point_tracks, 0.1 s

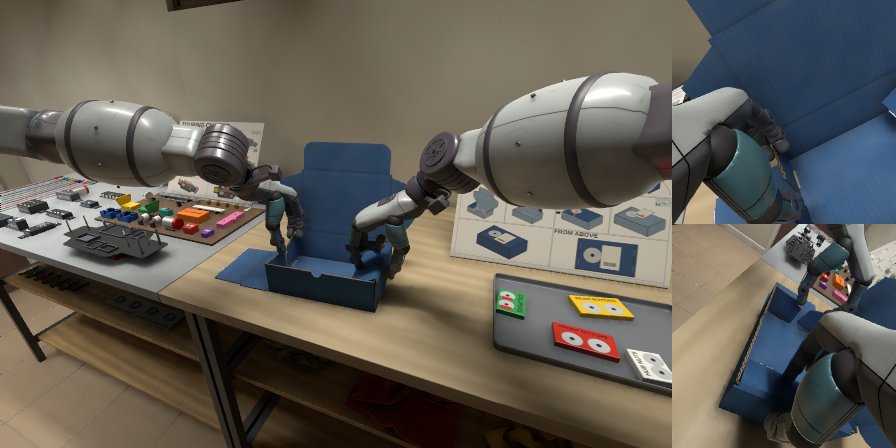R 80 86 650, 1 90 44, -90 -19 40, 25, tips 23 28 152, 22 93 154, 9 54 87. L -111 35 738, 14 91 38, -33 41 -85, 53, tips 22 -24 153, 30 -98 155, 6 -97 154. Base. Camera 1279, -4 -90 -43
0: (377.7, 211.4, 0.597)
1: (385.2, 268.2, 0.641)
2: (364.2, 262.8, 0.659)
3: (0.023, 0.028, 0.152)
4: (0.022, 0.093, 0.154)
5: (0.009, 0.054, 0.087)
10: (276.1, 188.5, 0.693)
11: (279.5, 245.5, 0.707)
12: (294.1, 231.4, 0.770)
13: (0.022, -0.024, 0.153)
14: (0.030, -0.098, 0.155)
15: (0.006, -0.097, 0.154)
base: (0.000, 0.000, 0.000)

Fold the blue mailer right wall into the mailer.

0: (377.4, 211.5, 0.599)
1: (384.2, 267.9, 0.643)
2: (363.5, 262.9, 0.659)
4: (0.021, 0.091, 0.153)
10: (275.1, 184.6, 0.687)
11: (277.9, 242.8, 0.699)
12: (293.9, 227.6, 0.767)
13: (0.021, -0.019, 0.154)
15: (0.006, -0.098, 0.154)
